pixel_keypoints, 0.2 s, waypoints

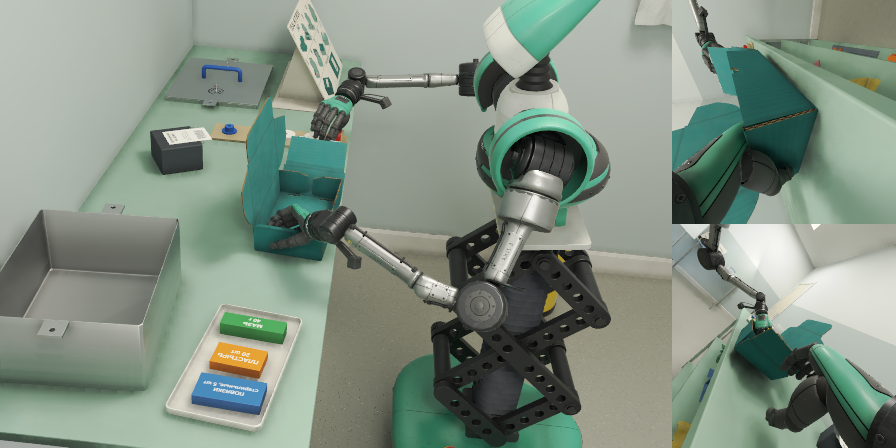R -21 -215 2030, -41 91 -3, -11 -8 -99, 59, tips 15 10 124, 21 83 125, 4 83 125, -12 84 122, -27 86 109. L -134 42 1743, -83 41 38, -15 49 -86, 3, tips 13 -36 123, 17 -54 125, 3 -54 125, -13 -53 121, -27 -51 109. Base. Camera 1814, 7 -85 -53

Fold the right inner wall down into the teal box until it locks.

R506320499490386498486378498i500500500m499500500l500500500 L482502507437536506439530502t506469485i503517492m501509496r501503499l500501500 B500500500
